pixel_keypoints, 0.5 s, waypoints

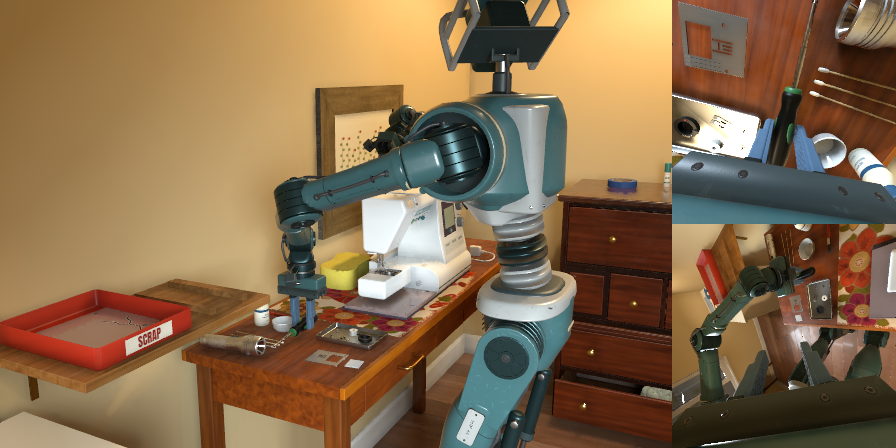R 110 -102 1699, -32 83 -46, 35 55 75, 45. L -80 239 1660, 2 98 21, -89 -8 45, 29. Base. Camera 1382, -2 -98 -21

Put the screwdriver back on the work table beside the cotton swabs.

R556381500 L465583502463653498470655506 B500500500
